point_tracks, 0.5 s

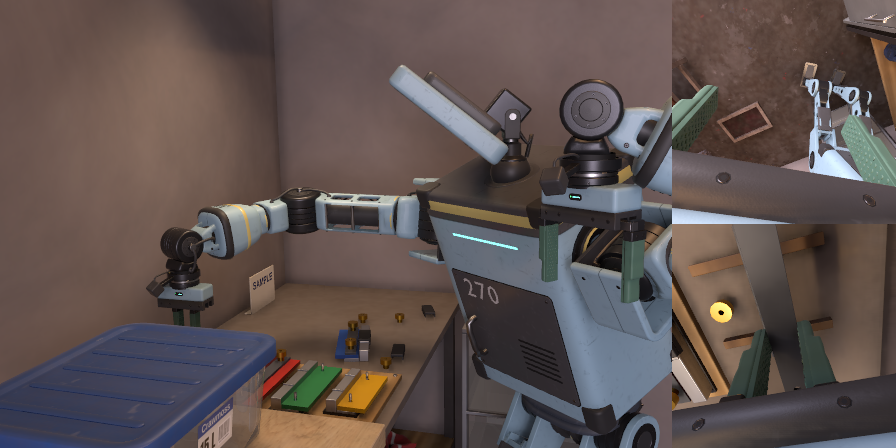R -321 249 1478, 2 98 17, -95 -3 32, 25. L 308 70 835, 4 98 17, -50 -13 86, 110. Base. Camera 589, -3 -98 -17
0: (183.6, 284.0, 1.457)
1: (196.2, 338.5, 1.471)
2: (178.1, 336.7, 1.485)
10: (588.7, 182.8, 0.815)
11: (546.0, 270.2, 0.891)
12: (632.5, 291.6, 0.779)
base: (0.000, 0.000, 0.000)

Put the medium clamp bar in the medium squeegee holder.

0: (239.7, 287.2, 1.414)
1: (247.4, 342.8, 1.431)
2: (238.3, 342.0, 1.438)
10: (588.5, 182.8, 0.815)
11: (545.8, 270.2, 0.891)
12: (632.3, 291.5, 0.779)
